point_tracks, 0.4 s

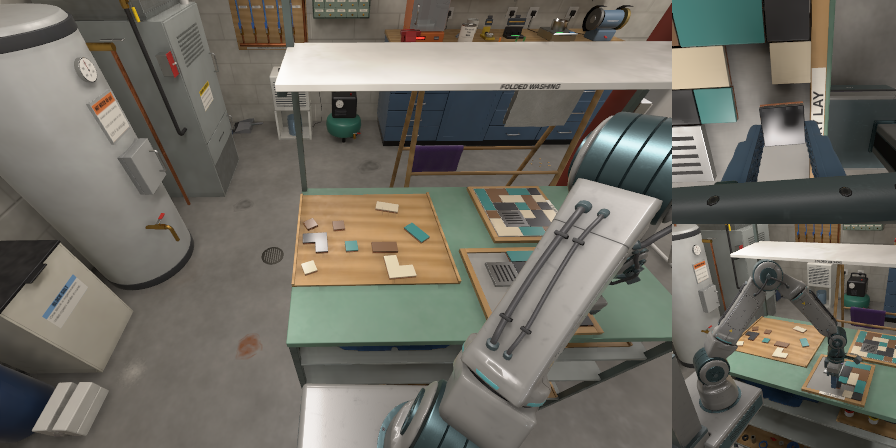R 530 207 712, 0 69 72, 6 72 -69, 38. Base. Camera 717, 0 -69 -72
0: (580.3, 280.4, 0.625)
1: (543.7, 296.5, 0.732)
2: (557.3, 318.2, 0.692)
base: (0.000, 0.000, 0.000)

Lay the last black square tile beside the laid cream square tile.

0: (585.6, 284.4, 0.623)
1: (552.7, 306.9, 0.716)
2: (557.2, 314.5, 0.702)
